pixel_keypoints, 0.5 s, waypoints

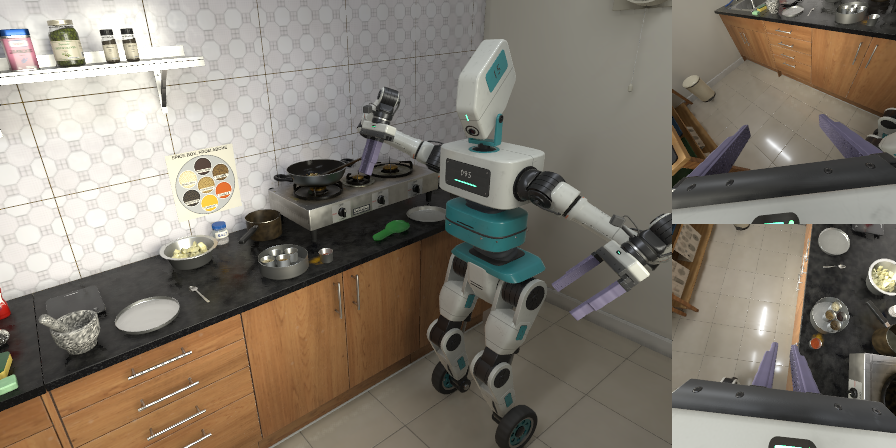R 104 -187 1554, -29 95 15, -58 -29 76, 23. L 555 178 1063, -69 64 34, 16 -33 93, 128. Base. Camera 849, -6 -92 -40

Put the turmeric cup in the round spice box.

R539369501 L774564500 B500500426
